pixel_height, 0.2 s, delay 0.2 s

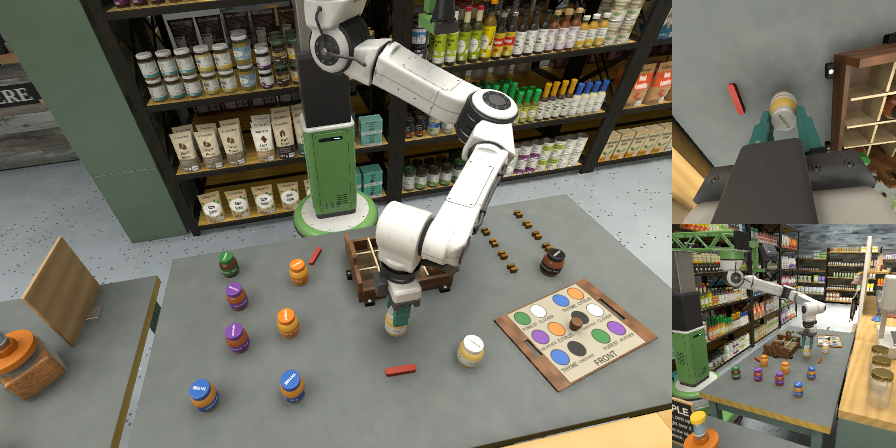R 81 611 423, 0 100 0, -17 0 98, 35. Base. Camera 689, -4 66 75, 100 7 0

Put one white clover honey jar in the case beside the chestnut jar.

R383266138500500500466
